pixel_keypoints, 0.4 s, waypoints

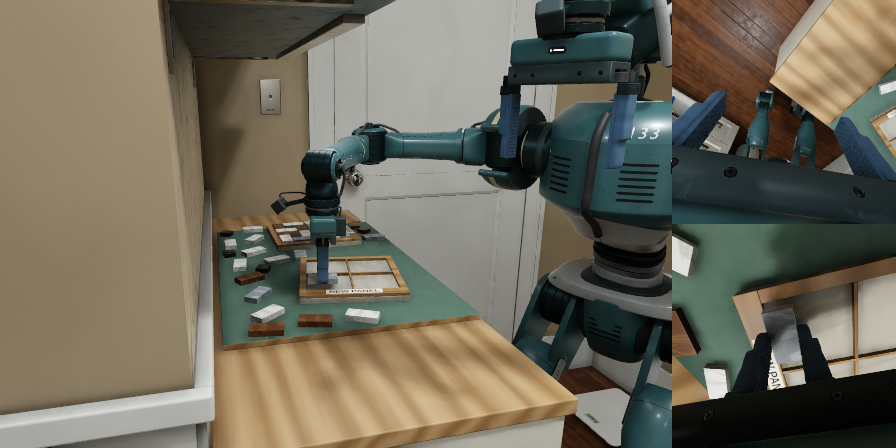R -26 95 968, 0 97 25, -6 -25 97, 28. L 248 -81 550, 1 97 25, -64 -19 74, 110. Base. Camera 398, -1 -97 -25

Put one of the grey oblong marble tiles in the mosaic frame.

R485490503486583506485572500 L731222500 B500500500
